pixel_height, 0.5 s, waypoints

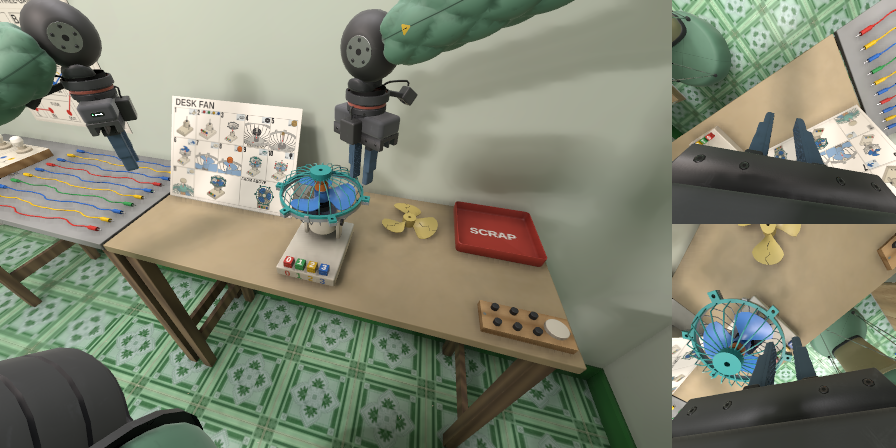R 50 272 466, 0 100 0, 67 1 -74, 23. L -413 261 503, 0 100 0, -48 0 88, 28. Camera 509, 0 65 76, 100 0 0

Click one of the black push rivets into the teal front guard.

R445242158500452499500 L129159247500500500500
